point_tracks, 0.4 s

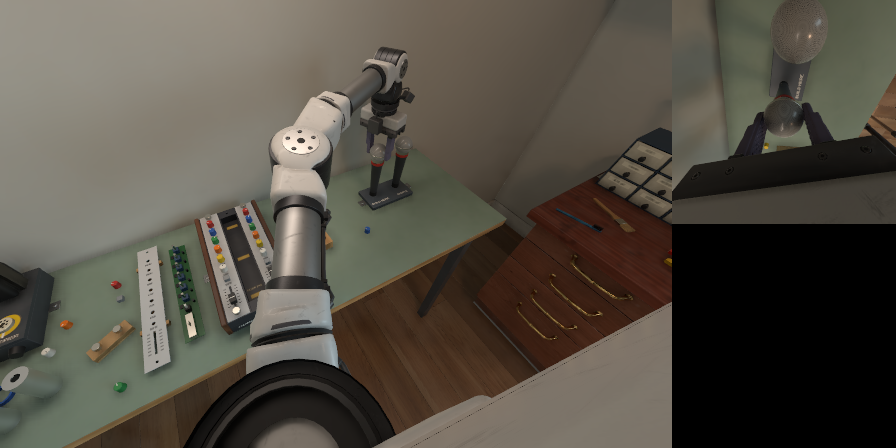R 122 -206 766, 1 66 76, 77 48 -43, 49. Camera 1417, 0 -66 -75
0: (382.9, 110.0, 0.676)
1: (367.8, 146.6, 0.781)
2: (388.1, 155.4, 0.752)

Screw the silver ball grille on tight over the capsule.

0: (383.5, 110.2, 0.675)
1: (377.3, 144.9, 0.786)
2: (378.5, 157.7, 0.745)
